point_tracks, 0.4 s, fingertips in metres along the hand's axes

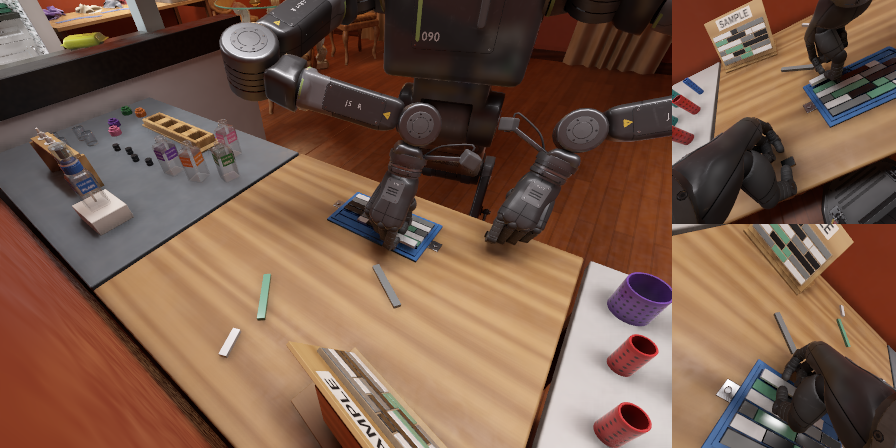R 123 29 654, 18 60 78, -58 70 -41, 3, tips 18 33 106, 19 58 109, 6 44 65, -10 41 58, -22 41 52. L 314 16 659, -8 54 84, 57 -67 48, 10, tips 17 -29 107, 18 -65 108, 7 -44 74, -10 -40 66, -21 -39 60. Base. Camera 490, -6 -74 -67
0: (394.8, 197.3, 0.561)
1: (399.8, 233.4, 0.659)
2: (394.0, 241.6, 0.649)
3 thumb: (0.018, 0.033, 0.106)
4 index: (0.019, 0.058, 0.109)
5 middle: (0.006, 0.044, 0.065)
6 ring: (-0.010, 0.041, 0.058)
7 little: (-0.022, 0.041, 0.052)
10: (525.2, 194.1, 0.558)
11: (494.2, 226.0, 0.666)
12: (489.1, 236.2, 0.652)
13 thumb: (0.017, -0.029, 0.107)
14 index: (0.018, -0.065, 0.108)
15 middle: (0.007, -0.044, 0.074)
16 ring: (-0.010, -0.040, 0.066)
17 little: (-0.021, -0.039, 0.060)
base: (0.000, 0.000, 0.000)

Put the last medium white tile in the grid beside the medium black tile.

0: (394.5, 199.6, 0.565)
1: (399.1, 235.8, 0.662)
2: (393.9, 243.0, 0.654)
3 thumb: (0.018, 0.036, 0.104)
4 index: (0.020, 0.053, 0.106)
5 middle: (0.006, 0.045, 0.065)
7 little: (-0.021, 0.040, 0.053)
10: (524.4, 196.8, 0.562)
11: (493.8, 228.0, 0.669)
12: (488.6, 238.1, 0.655)
16 ring: (-0.010, -0.040, 0.065)
